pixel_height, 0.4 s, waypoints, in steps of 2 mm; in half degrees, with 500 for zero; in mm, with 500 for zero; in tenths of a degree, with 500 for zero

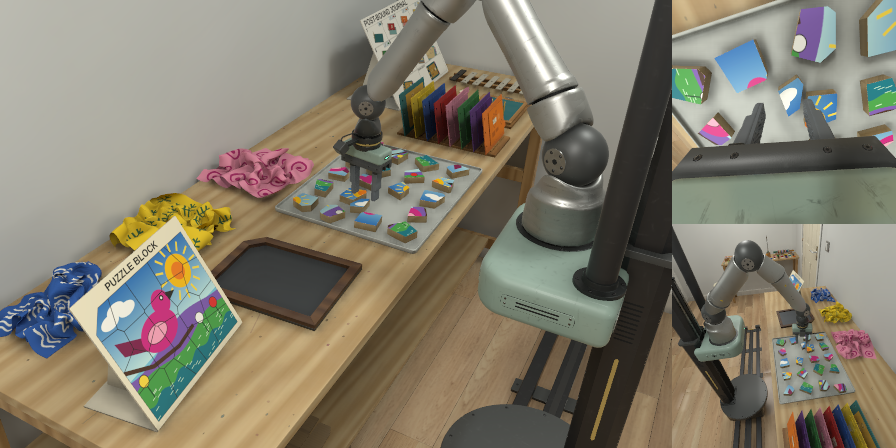R 78 795 1409, 0 100 0, -78 0 62, 47. Base. Camera 1651, 1 53 85, 100 -1 0

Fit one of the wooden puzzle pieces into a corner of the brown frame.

R357191428500469500500
